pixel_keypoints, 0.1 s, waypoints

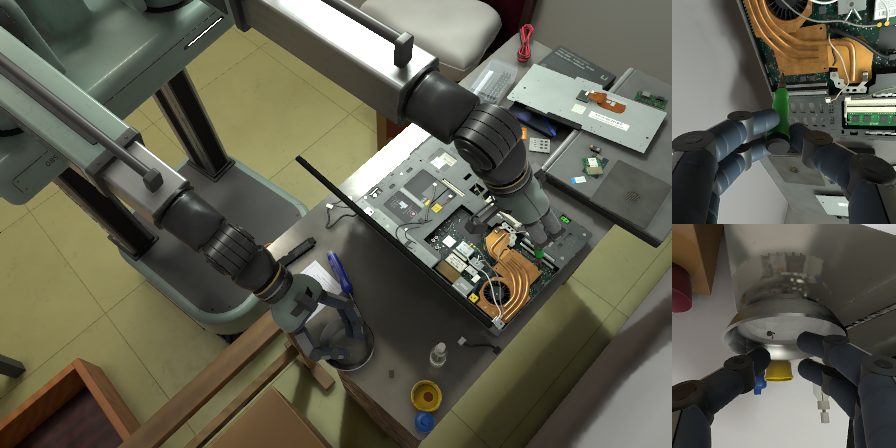R 16 189 802, 68 62 39, 50 -78 38, 20, tips 0 -19 146, 12 18 147, -12 18 147. L 304 8 758, 52 45 72, -39 -63 67, 6, tips 0 11 145, 12 -12 146, -12 -14 146. Camera 828, -10 -48 -87

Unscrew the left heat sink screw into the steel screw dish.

R456610500t500500500i500500500m500500500 L673433516698496496700512503t500484492i500509497m500514494
